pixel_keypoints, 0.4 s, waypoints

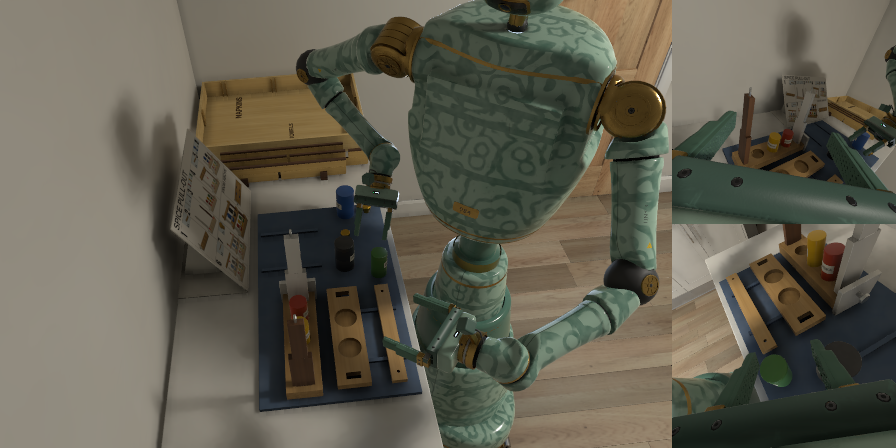R 91 25 1540, -16 99 -3, -97 -15 18, 63. L 132 185 1121, -83 -28 48, 55 -59 59, 110. Base. Camera 1250, -3 -71 -70

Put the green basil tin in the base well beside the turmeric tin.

R540450526556515530526517521 L626678500
